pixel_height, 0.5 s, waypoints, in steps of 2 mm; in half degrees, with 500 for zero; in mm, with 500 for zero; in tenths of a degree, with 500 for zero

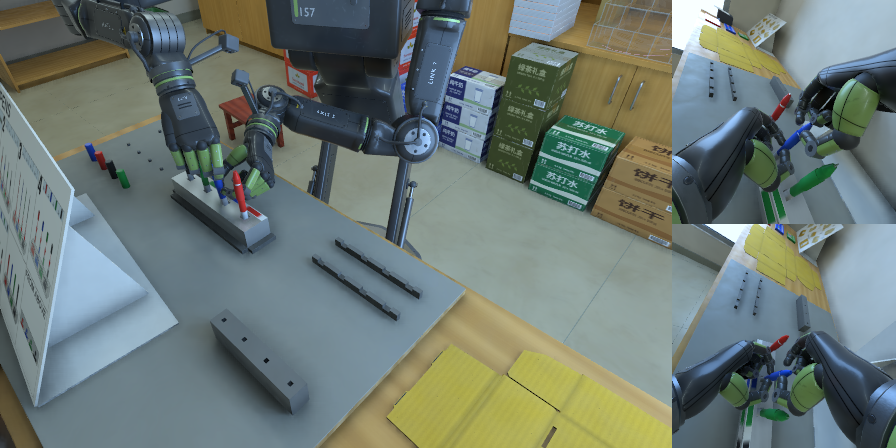R -215 420 613, 2 100 3, 43 2 -90, 7, tips 18 31 106, 18 63 107, 7 43 73, -10 39 64, -21 39 59. L -217 463 611, -70 39 -59, -64 0 77, 1, tips 18 -35 106, 19 -56 108, 7 -45 62, -11 -43 56, -22 -41 51. Base. Camera 1361, -2 66 75, 100 3 0

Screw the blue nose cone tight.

R215172471497400496501t500500500i500500500m500500500r500501501l500500500 L218193449500500500499t501488494i503512492m500500500r500500500l501500501 B500500500
